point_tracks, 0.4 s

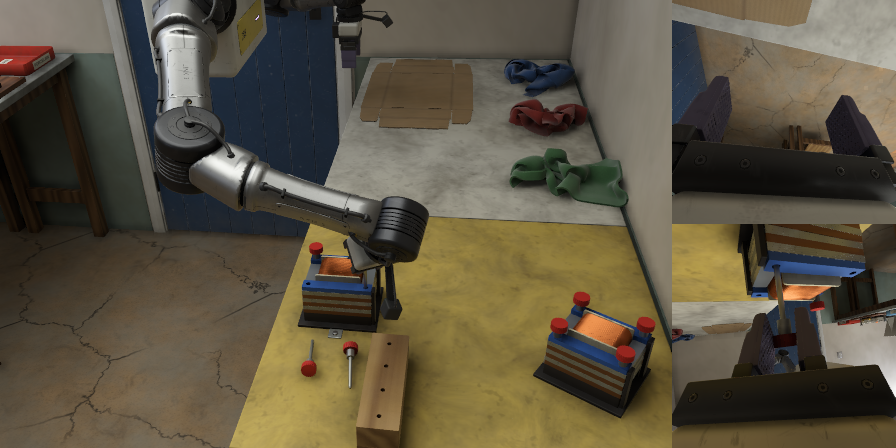R 51 57 1105, -21 29 93, -94 22 -28, 23. L 42 -460 1859, 4 84 54, -13 54 -83, 94. Base. Camera 793, -4 -84 -54
0: (387.0, 238.7, 0.993)
1: (378.3, 255.1, 1.111)
2: (354.2, 261.1, 1.099)
10: (349.0, 12.1, 1.795)
11: (347.9, 63.1, 1.812)
12: (352.6, 49.3, 1.907)
base: (0.000, 0.000, 0.000)

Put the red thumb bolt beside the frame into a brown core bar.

0: (387.0, 244.8, 0.999)
1: (372.1, 262.0, 1.114)
2: (360.9, 264.9, 1.108)
10: (349.0, 12.1, 1.795)
11: (347.9, 63.1, 1.812)
12: (352.6, 49.4, 1.907)
